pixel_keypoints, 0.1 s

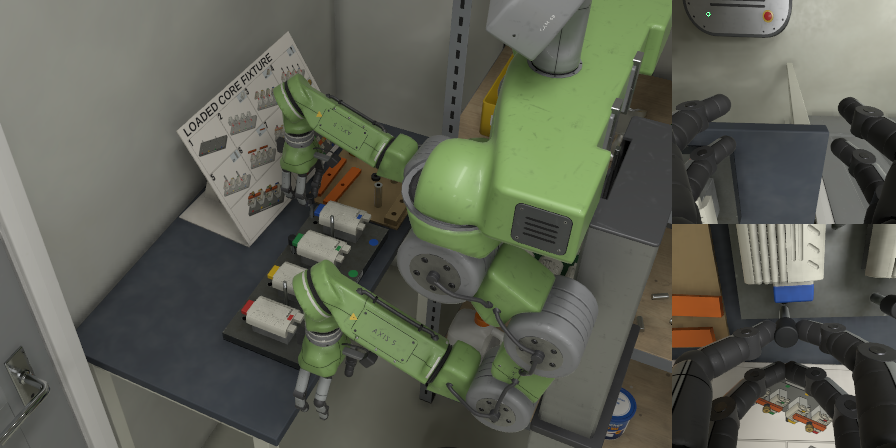R -69 -65 1868, 3 71 70, -45 64 -63, 11, tips 18 -12 146, 18 16 146, -18 6 145, -18 -5 146. L -15 281 1499, 2 72 70, -45 63 -63, 80, tips 19 48 146, 18 -48 146, -18 -48 146, -18 48 147. Base. Camera 1355, -2 -71 -70

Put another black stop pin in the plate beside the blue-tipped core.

R465393503470453501466461504t500515493i500478491m500480489r500521488 L488678500476777499504708501t500500500i500499500m500499500r500500500 B500500500
